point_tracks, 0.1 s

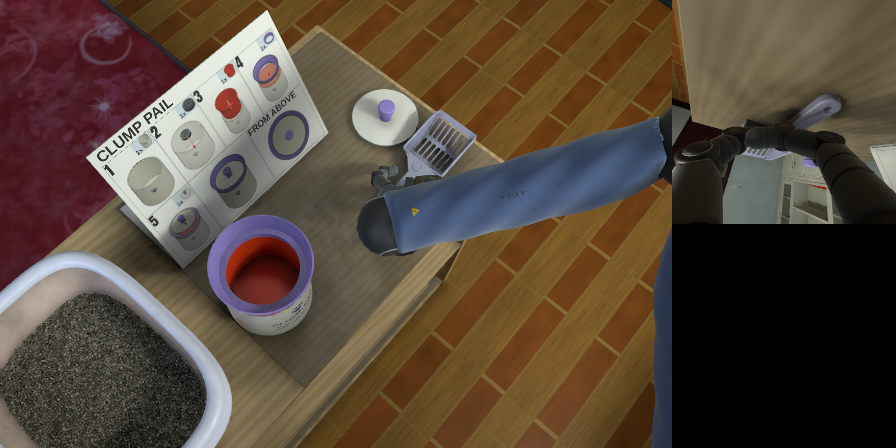R 151 -87 1267, 17 -39 91, -98 -12 13, 21, tips 0 -38 174, 15 -26 137, -15 38 178. Base. Camera 1173, 0 -40 -92
0: (405.9, 201.1, 1.158)
1: (419.9, 181.3, 1.265)
2: (399.5, 179.0, 1.270)
3: (0.000, -0.038, 0.174)
4: (0.015, -0.026, 0.137)
5: (-0.015, 0.038, 0.178)
base: (0.000, 0.000, 0.000)

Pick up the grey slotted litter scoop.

0: (405.1, 204.8, 1.174)
1: (418.3, 184.8, 1.280)
2: (398.8, 182.6, 1.285)
3: (0.000, -0.036, 0.173)
4: (0.015, -0.026, 0.132)
